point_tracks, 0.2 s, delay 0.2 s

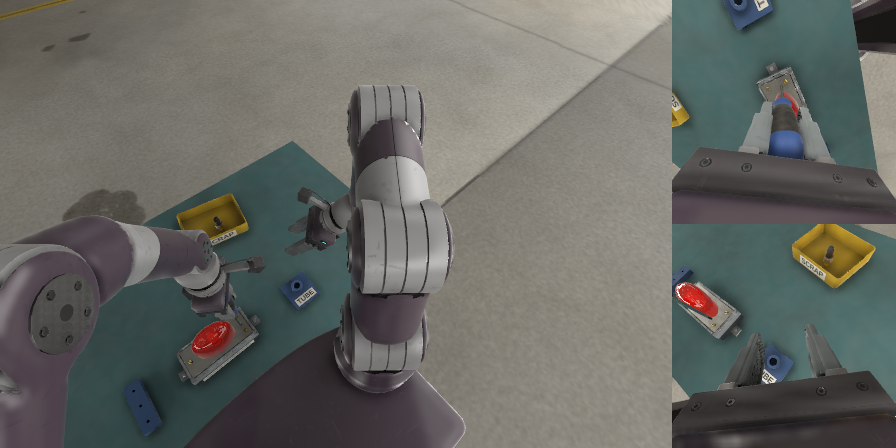R -102 39 800, -73 36 58, 5 -82 57, 50. L -223 166 675, 1 56 83, 11 82 -56, 30. Base. Camera 854, 0 -58 -82
0: (328.1, 220.8, 0.730)
1: (291.0, 251.6, 0.779)
2: (294.5, 227.0, 0.820)
10: (206.9, 279.9, 0.575)
11: (225.4, 316.2, 0.661)
12: (227.1, 292.8, 0.689)
base: (0.000, 0.000, 0.000)

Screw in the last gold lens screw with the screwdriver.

0: (328.1, 220.8, 0.730)
1: (291.0, 251.6, 0.780)
2: (294.6, 227.0, 0.820)
10: (207.2, 280.8, 0.575)
11: (234.8, 310.0, 0.668)
12: (221.0, 298.8, 0.682)
